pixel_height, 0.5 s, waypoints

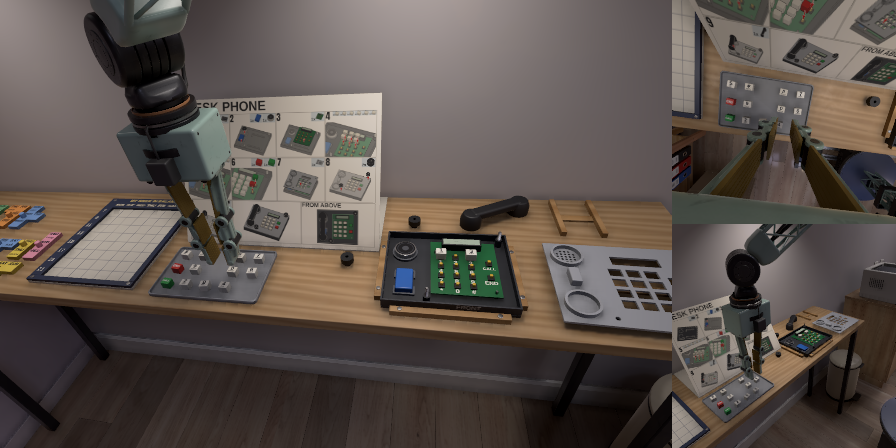R -250 428 512, 2 100 -1, 98 -2 -17, 26. Camera 520, -6 61 79, 99 11 0

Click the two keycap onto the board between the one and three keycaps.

R175263067501499503500
